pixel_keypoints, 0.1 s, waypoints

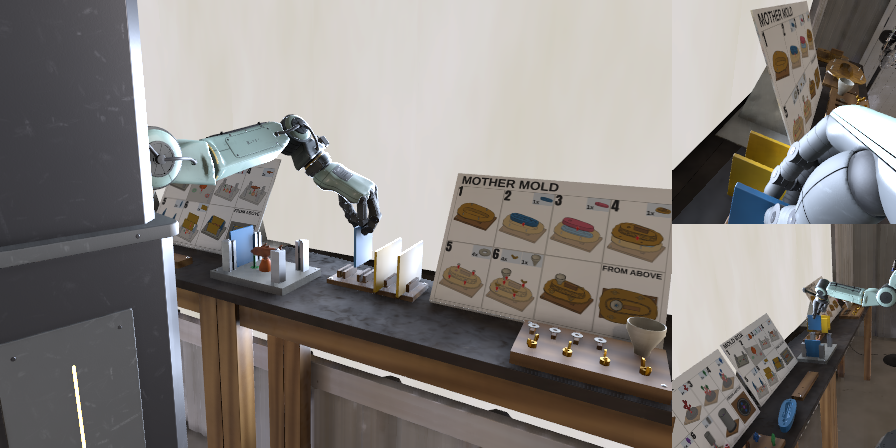R 62 3 1089, 20 85 49, 86 9 -50, 1, tips 20 45 148, 30 65 150, 9 65 149, -13 49 73. Base. Camera 402, 1 -97 -23

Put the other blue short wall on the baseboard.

R509426499516495497521496500t502514496i499493498m499493497r500500498 B501500501
